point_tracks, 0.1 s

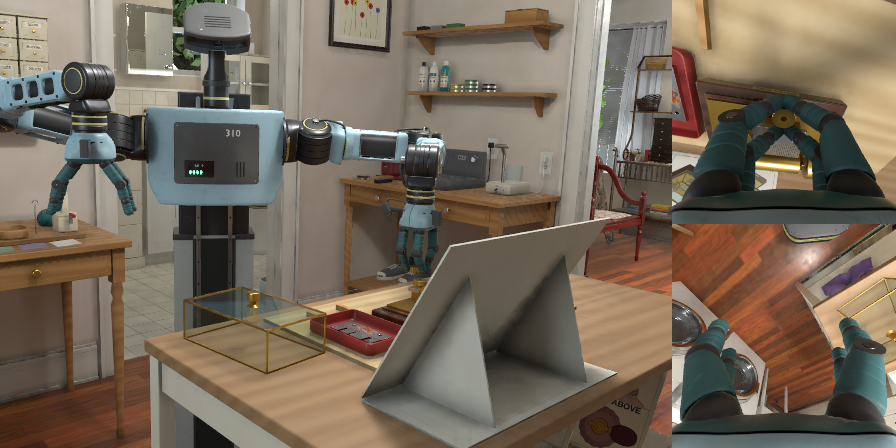R -441 -32 1204, -3 98 18, 99 1 15, 112, tips 19 -66 131, 19 66 131, -19 66 131, -19 -66 131. L 170 88 1404, -4 98 17, 59 -12 80, 0, tips 19 5 131, 19 -7 131, -19 -6 131, -19 6 131. Base. Camera 435, 3 -98 -18
0: (89.4, 138.6, 1.183)
1: (53.3, 204.8, 1.195)
2: (129.1, 205.6, 1.214)
3: (0.019, -0.066, 0.131)
4: (0.019, 0.066, 0.131)
5: (-0.019, 0.066, 0.131)
6: (-0.019, -0.066, 0.131)
10: (418.8, 208.4, 1.383)
11: (417.7, 263.7, 1.412)
12: (413.1, 265.3, 1.396)
13: (0.019, 0.005, 0.131)
14: (0.019, -0.007, 0.131)
15: (-0.019, -0.006, 0.131)
16: (-0.019, 0.006, 0.131)
base: (0.000, 0.000, 0.000)

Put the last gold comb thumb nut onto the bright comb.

0: (89.5, 138.6, 1.183)
1: (53.4, 204.9, 1.194)
2: (129.3, 205.7, 1.214)
10: (440.7, 203.5, 1.364)
11: (438.7, 259.6, 1.394)
12: (435.9, 261.4, 1.376)
13: (0.019, 0.001, 0.130)
14: (0.019, 0.000, 0.128)
15: (-0.019, 0.000, 0.129)
16: (-0.019, 0.000, 0.129)
